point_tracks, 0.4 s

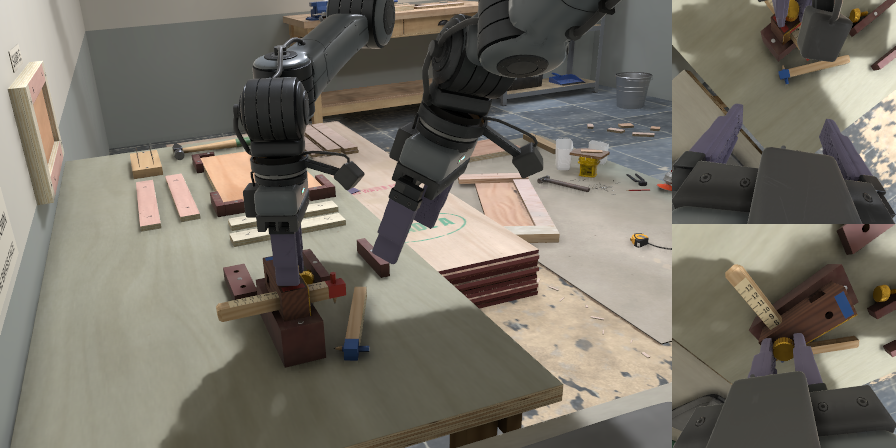R -59 59 825, 6 92 39, 11 -39 91, 24. L 81 8 728, -26 81 53, 50 -36 79, 94. Base. Camera 482, -6 -92 -38
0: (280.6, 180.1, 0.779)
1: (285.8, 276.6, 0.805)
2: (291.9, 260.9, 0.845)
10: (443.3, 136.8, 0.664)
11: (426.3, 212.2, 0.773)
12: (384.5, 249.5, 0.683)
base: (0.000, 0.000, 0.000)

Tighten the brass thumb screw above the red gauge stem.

0: (280.8, 179.8, 0.779)
1: (287.1, 271.8, 0.817)
2: (291.2, 264.8, 0.835)
10: (443.3, 136.7, 0.664)
11: (426.3, 212.1, 0.773)
12: (384.5, 249.5, 0.683)
